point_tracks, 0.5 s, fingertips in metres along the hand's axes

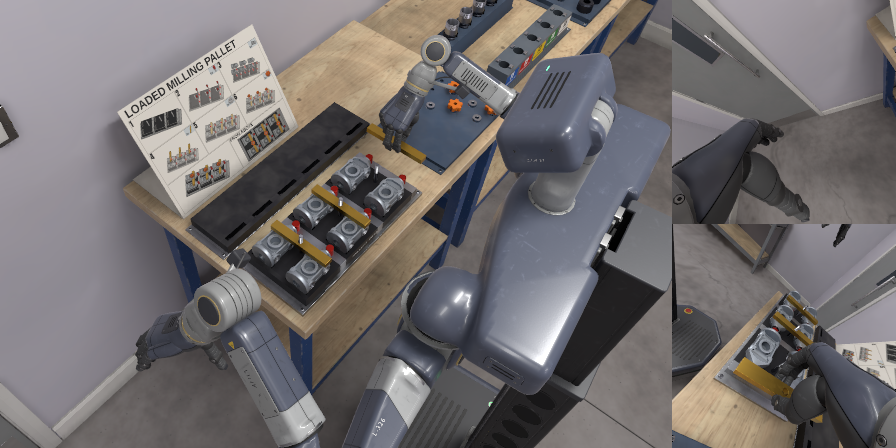R 153 -197 1504, -5 56 83, -64 62 -46, 16, tips 15 30 124, 24 60 126, 6 61 125, -10 42 56, -22 41 51. L -241 215 1000, 4 69 72, 97 15 -20, 96, tips 15 12 123, 21 -106 124, 4 -106 125, -13 -107 122, -28 -104 102. Base. Camera 1215, 3 -59 -81
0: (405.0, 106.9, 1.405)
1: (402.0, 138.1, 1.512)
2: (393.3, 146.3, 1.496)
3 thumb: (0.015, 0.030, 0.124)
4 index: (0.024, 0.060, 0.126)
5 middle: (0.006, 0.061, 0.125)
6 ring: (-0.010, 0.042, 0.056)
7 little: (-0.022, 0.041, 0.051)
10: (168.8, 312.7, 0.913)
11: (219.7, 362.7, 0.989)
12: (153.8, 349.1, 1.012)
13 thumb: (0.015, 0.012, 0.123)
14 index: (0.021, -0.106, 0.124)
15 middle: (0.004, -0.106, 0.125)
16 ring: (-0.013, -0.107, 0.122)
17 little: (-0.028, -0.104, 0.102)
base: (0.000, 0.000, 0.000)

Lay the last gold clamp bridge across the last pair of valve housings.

0: (387.2, 123.3, 1.375)
1: (382.8, 155.6, 1.480)
2: (377.4, 160.6, 1.469)
3 thumb: (0.018, 0.059, 0.112)
4 index: (0.021, 0.044, 0.120)
5 middle: (0.005, 0.047, 0.118)
7 little: (-0.021, 0.041, 0.051)
10: (168.6, 312.9, 0.913)
11: (219.5, 363.0, 0.989)
12: (153.6, 349.3, 1.012)
